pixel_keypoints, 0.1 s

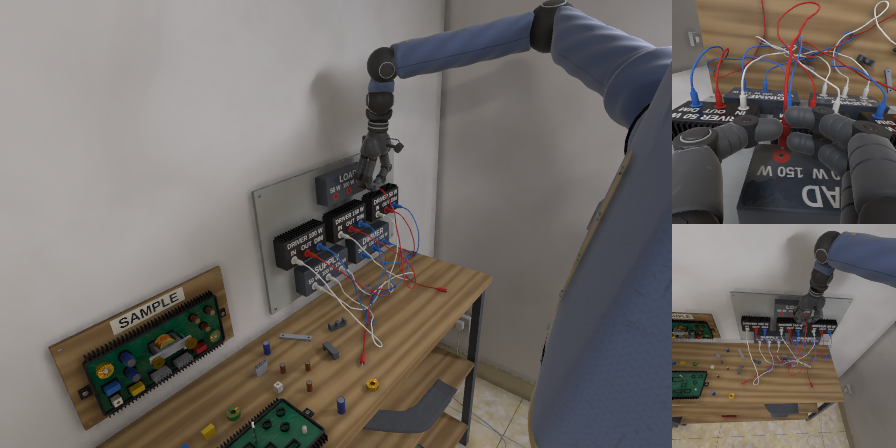R 117 -115 1240, -2 88 47, -65 35 -68, 3, tips 0 -13 159, 15 10 161, -15 14 161. Base. Camera 750, -6 -91 -40

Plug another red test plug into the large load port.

R539388501538443498535444503t500519487i500484490m500483490
